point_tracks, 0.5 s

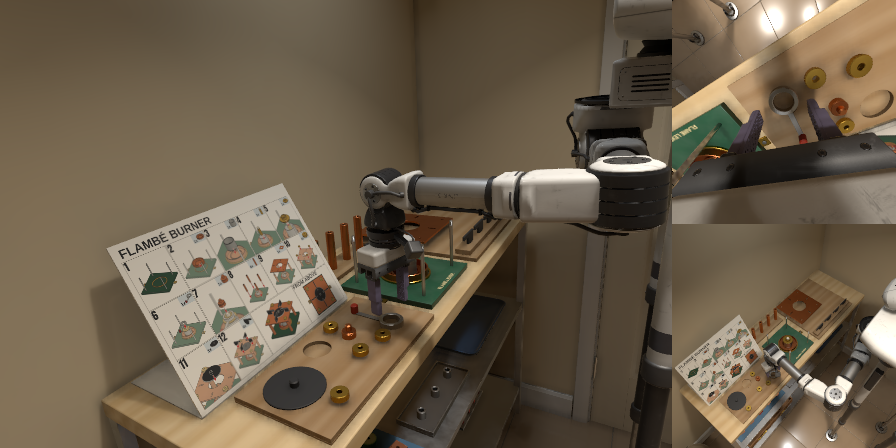R 104 148 866, 9 94 32, -75 27 -60, 63. Base. Camera 482, -10 -95 -31
0: (385.3, 242.0, 0.828)
1: (402.9, 292.0, 0.891)
2: (373.9, 308.1, 0.841)
base: (0.000, 0.000, 0.000)

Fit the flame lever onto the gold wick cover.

0: (386.7, 257.0, 0.839)
1: (404.2, 305.6, 0.901)
2: (375.6, 322.2, 0.851)
